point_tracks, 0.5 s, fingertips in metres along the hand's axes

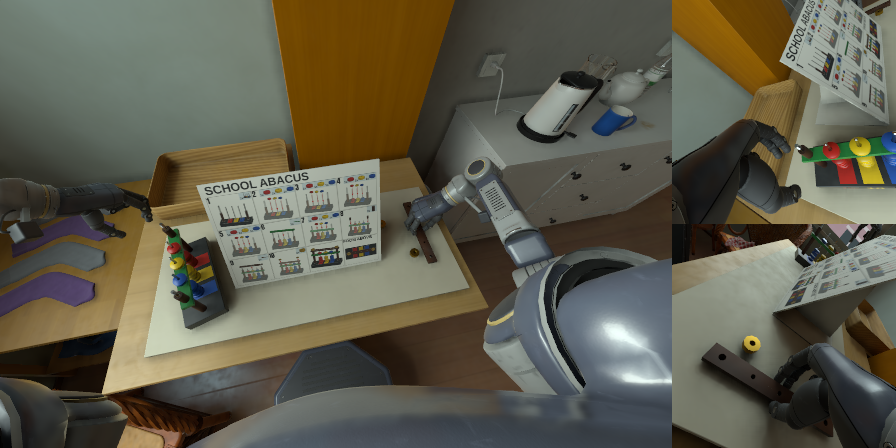R 262 15 775, 0 54 84, -98 16 -10, 23, tips 15 27 125, 24 64 127, 6 65 126, -10 40 66, -21 39 60. L -464 1 563, 0 53 85, -61 67 -42, 44, tips 14 -17 125, 24 -76 126, 6 -77 126, -10 -40 61, -21 -39 56. Base. Head -11 57. Camera 689, 0 -54 -84
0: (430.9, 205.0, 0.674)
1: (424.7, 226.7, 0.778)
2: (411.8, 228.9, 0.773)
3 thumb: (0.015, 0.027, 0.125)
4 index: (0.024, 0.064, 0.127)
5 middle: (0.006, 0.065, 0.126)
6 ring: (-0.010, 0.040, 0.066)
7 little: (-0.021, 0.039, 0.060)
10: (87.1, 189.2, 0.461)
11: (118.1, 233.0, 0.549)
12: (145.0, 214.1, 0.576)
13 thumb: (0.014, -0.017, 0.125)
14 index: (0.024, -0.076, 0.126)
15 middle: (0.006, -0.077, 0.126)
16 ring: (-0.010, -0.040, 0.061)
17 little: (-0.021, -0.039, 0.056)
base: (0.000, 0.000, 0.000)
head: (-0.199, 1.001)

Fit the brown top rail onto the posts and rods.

0: (434.4, 199.6, 0.650)
1: (425.0, 223.2, 0.753)
2: (416.9, 224.6, 0.750)
3 thumb: (0.017, 0.050, 0.118)
4 index: (0.022, 0.049, 0.122)
5 middle: (0.006, 0.055, 0.121)
6 ring: (-0.010, 0.040, 0.061)
7 little: (-0.020, 0.040, 0.055)
10: (19.7, 205.5, 0.433)
11: (63.0, 248.9, 0.521)
12: (95.0, 228.2, 0.548)
13 thumb: (0.015, -0.016, 0.125)
14 index: (0.024, -0.077, 0.126)
16 ring: (-0.010, -0.040, 0.065)
17 little: (-0.021, -0.039, 0.059)
head: (-0.202, 1.001)
